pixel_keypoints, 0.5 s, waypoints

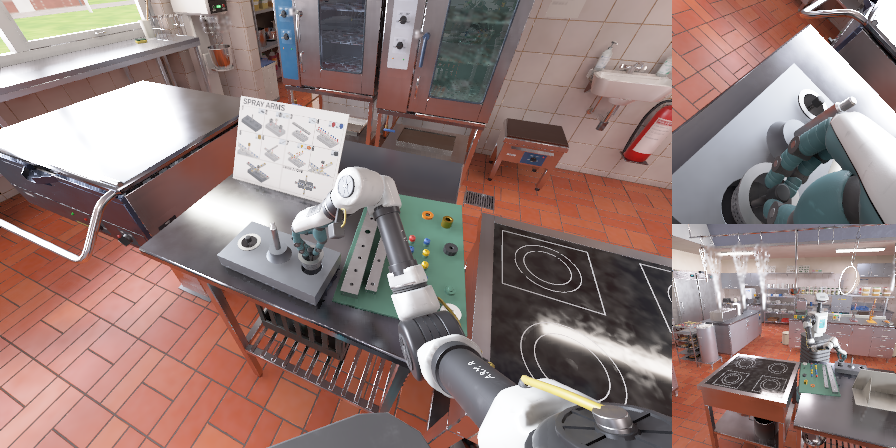R -61 64 677, 0 73 69, -97 -17 18, 7, tips 15 36 124, 24 57 125, 6 58 125, -10 43 56, -22 42 51. Base. Head -17 44. Camera 622, 0 -72 -69

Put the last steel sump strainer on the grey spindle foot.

R473495516478548518471546516t501512496i499493498m500494497r500500500l501499500 B500500500 E500500
